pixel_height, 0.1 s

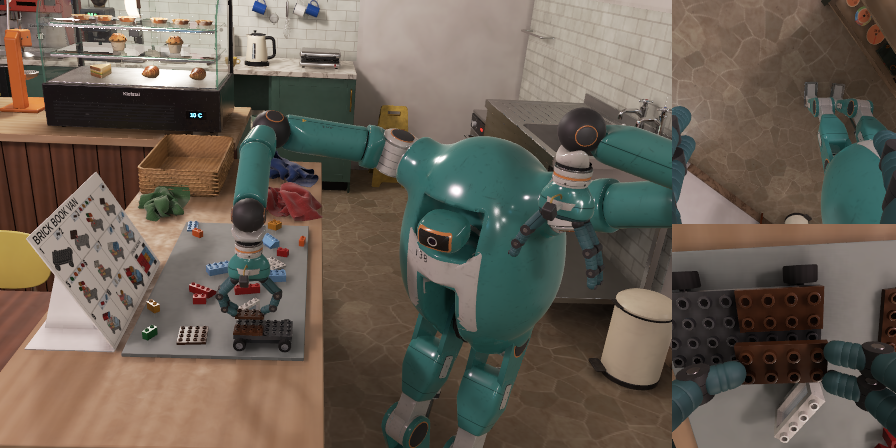R -158 737 1210, 0 100 0, -100 0 -3, 50, tips 0 -34 132, 12 34 134, -12 33 134. L 399 467 970, 0 100 0, -72 0 69, 126, tips 0 75 145, 12 -74 147, -12 -74 147. Base. Camera 807, 2 39 92, 100 -5 0

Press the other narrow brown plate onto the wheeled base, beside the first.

R249312069500500500485t500505499i500497499m500497500 L553262340 B500500500
